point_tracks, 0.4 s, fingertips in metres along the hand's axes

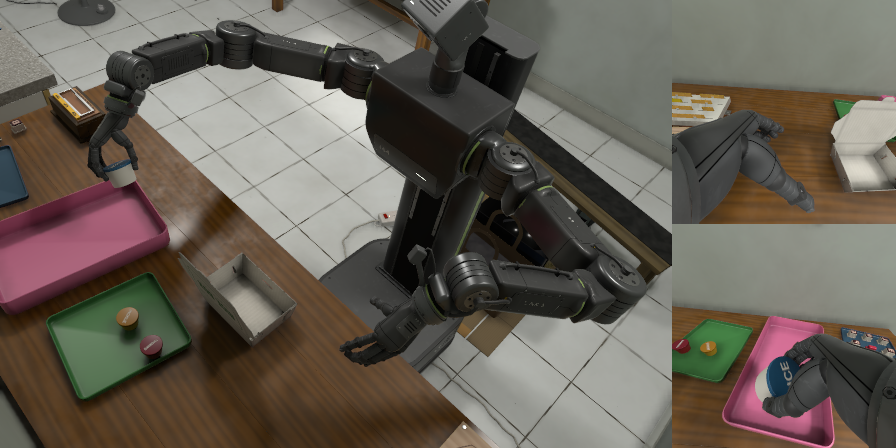R -447 -111 1120, 26 88 40, -89 38 -25, 47, tips 13 10 105, 18 70 105, 3 70 105, -11 65 102, -23 66 92. L 42 169 905, -60 11 80, 49 -73 47, 81, tips 13 10 103, 18 -89 104, 3 -90 105, -11 -90 102, -24 -88 86. Base. Camera 994, 9 -64 -76
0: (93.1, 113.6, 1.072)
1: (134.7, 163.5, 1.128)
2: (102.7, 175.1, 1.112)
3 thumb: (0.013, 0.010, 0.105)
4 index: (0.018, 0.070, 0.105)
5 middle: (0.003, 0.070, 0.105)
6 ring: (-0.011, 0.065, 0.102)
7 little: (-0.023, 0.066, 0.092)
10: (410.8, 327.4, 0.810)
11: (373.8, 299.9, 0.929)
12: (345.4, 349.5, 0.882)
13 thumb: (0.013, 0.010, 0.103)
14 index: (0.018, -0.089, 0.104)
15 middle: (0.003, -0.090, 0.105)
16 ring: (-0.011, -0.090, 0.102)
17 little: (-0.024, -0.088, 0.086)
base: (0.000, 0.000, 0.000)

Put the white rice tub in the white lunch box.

0: (111.3, 125.3, 1.059)
1: (149.1, 174.9, 1.123)
2: (124.5, 185.0, 1.106)
3 thumb: (0.014, 0.023, 0.103)
4 index: (0.017, 0.063, 0.105)
5 middle: (0.003, 0.065, 0.105)
6 ring: (-0.010, 0.064, 0.102)
10: (410.9, 327.1, 0.810)
11: (373.9, 299.6, 0.929)
12: (345.5, 349.1, 0.882)
